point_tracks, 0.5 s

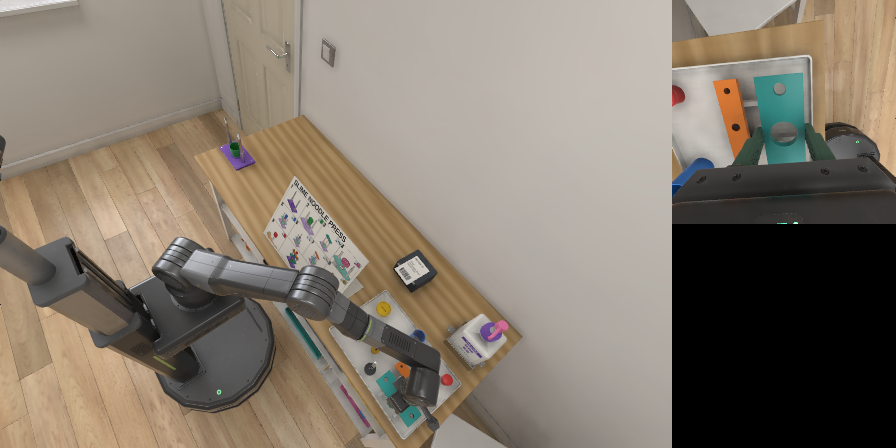R 192 531 992, -11 55 83, -81 43 -39, 55. Base. Camera 1928, 11 -55 -83
0: (409.4, 391.6, 0.893)
1: (406.6, 388.4, 1.007)
2: (388.6, 404.2, 0.978)
base: (0.000, 0.000, 0.000)

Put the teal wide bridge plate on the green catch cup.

0: (410.7, 391.0, 0.884)
1: (406.4, 388.9, 0.996)
2: (390.8, 402.6, 0.971)
